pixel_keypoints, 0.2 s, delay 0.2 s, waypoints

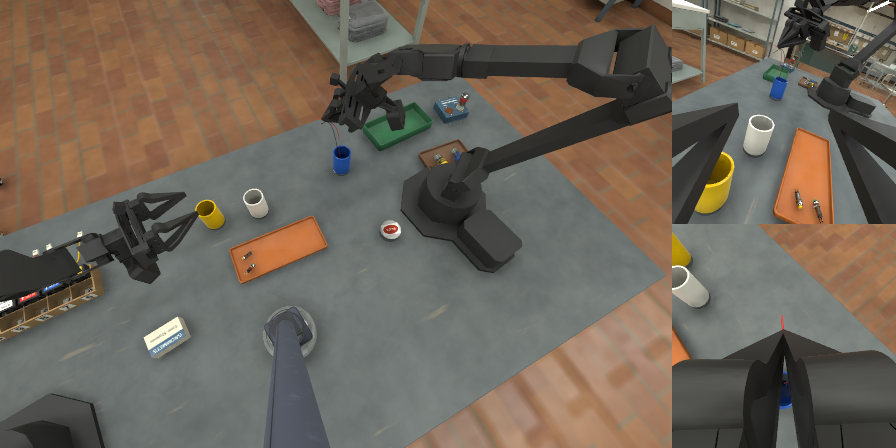R -19 -230 653, -63 21 75, 18 -89 41, 0. L -277 -31 552, 79 -48 39, 61 56 -56, 66. Camera 648, 0 -45 -89

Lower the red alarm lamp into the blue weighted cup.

R528305523489355520491345520 L281522500
